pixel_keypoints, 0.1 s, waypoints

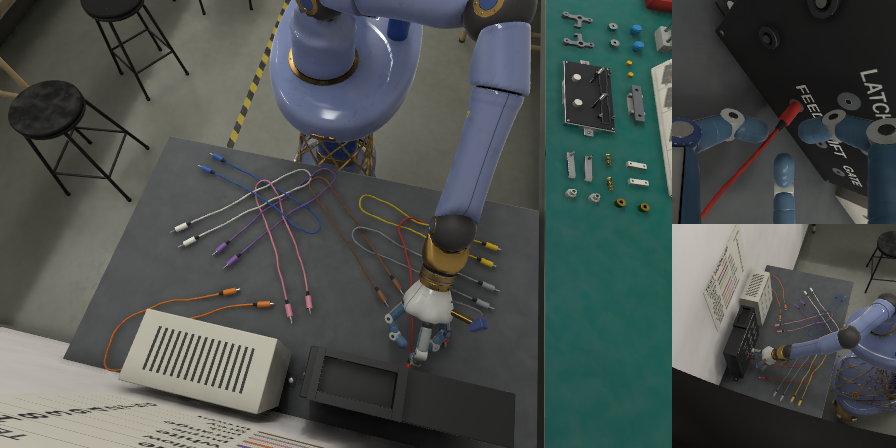R 143 241 707, -20 93 32, -91 -5 -40, 29, tips 0 -23 132, 19 11 132, -19 11 133. Base. Camera 809, 2 -39 -92

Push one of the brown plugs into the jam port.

R594585494585669492566671497t500506500i496498500m504497500 B500500500
